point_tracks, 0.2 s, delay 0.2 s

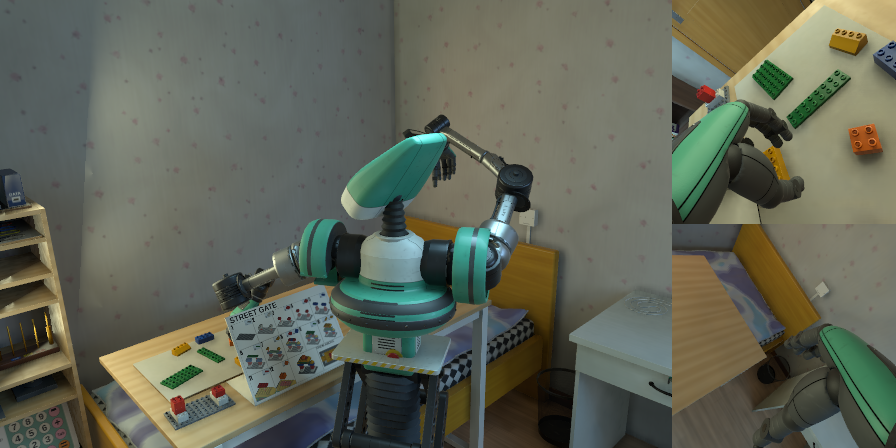R 351 -150 1852, 5 96 28, 35 -28 89, 96, tips 15 -12 123, 21 106 124, 4 106 125, -13 107 122, -28 104 102. L -336 396 1921, 4 96 28, 78 -21 59, 44, tips 15 -17 124, 24 -76 125, 7 -76 125, -10 -40 66, -22 -39 60. Base. Camera 971, -4 -96 -27
0: (437.4, 144.5, 1.819)
1: (434.1, 182.9, 1.800)
2: (440.3, 176.1, 1.904)
3: (0.015, -0.012, 0.123)
4: (0.021, 0.106, 0.124)
5: (0.004, 0.106, 0.125)
6: (-0.013, 0.107, 0.122)
7: (-0.028, 0.104, 0.102)
10: (237.5, 303.3, 1.887)
11: (248.5, 331.2, 1.940)
12: (232.8, 337.1, 1.903)
13: (0.015, -0.017, 0.124)
14: (0.024, -0.076, 0.125)
15: (0.007, -0.076, 0.125)
16: (-0.010, -0.040, 0.066)
17: (-0.022, -0.039, 0.060)
base: (0.000, 0.000, 0.000)

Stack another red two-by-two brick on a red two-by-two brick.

0: (438.2, 145.0, 1.826)
1: (434.8, 183.3, 1.807)
2: (441.0, 176.6, 1.911)
10: (238.5, 302.9, 1.892)
11: (249.3, 330.9, 1.944)
12: (233.5, 336.7, 1.906)
17: (-0.021, -0.039, 0.060)
base: (0.063, -0.017, -0.001)
